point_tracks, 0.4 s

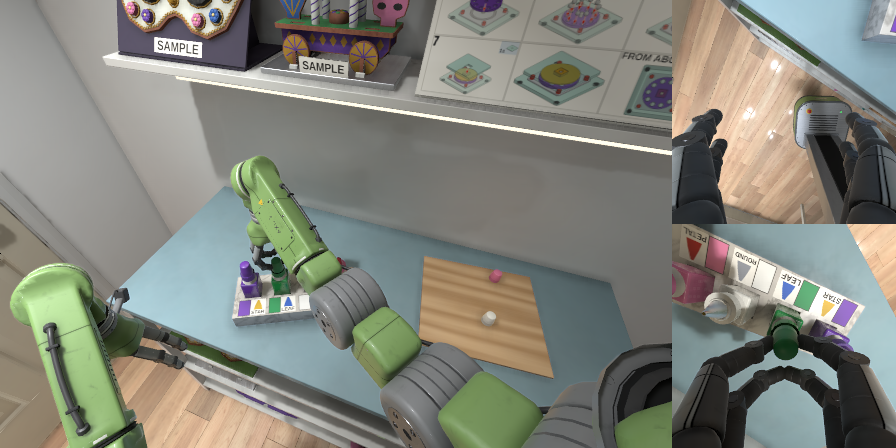R -159 88 756, 0 71 71, -86 36 -36, 19, tips 18 -15 146, 18 20 146, -18 5 142, -18 -5 142. L -391 276 585, 0 71 71, 99 -12 12, 126, tips 18 74 147, 18 -74 147, -18 -74 147, -18 74 147. Base. Head -10 45. Camera 759, 0 -71 -71
0: (266.1, 224.4, 0.671)
1: (280.7, 253.8, 0.763)
2: (266.5, 259.9, 0.749)
3: (0.018, -0.015, 0.146)
4: (0.018, 0.020, 0.146)
5: (-0.018, 0.005, 0.142)
6: (-0.018, -0.005, 0.142)
10: (107.1, 334.2, 0.500)
11: (178.3, 354.0, 0.594)
12: (100.7, 367.0, 0.576)
13: (0.018, 0.074, 0.147)
14: (0.018, -0.074, 0.147)
15: (-0.018, -0.074, 0.147)
16: (-0.018, 0.074, 0.147)
base: (0.000, 0.000, 0.000)
head: (-0.173, 0.784)

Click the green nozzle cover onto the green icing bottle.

0: (265.9, 223.5, 0.667)
1: (278.0, 254.2, 0.757)
2: (269.1, 258.0, 0.748)
3: (0.018, 0.009, 0.134)
4: (0.018, -0.017, 0.127)
5: (-0.018, -0.015, 0.130)
6: (-0.018, 0.015, 0.130)
10: (106.8, 334.9, 0.498)
11: (178.2, 354.5, 0.592)
12: (100.4, 367.5, 0.574)
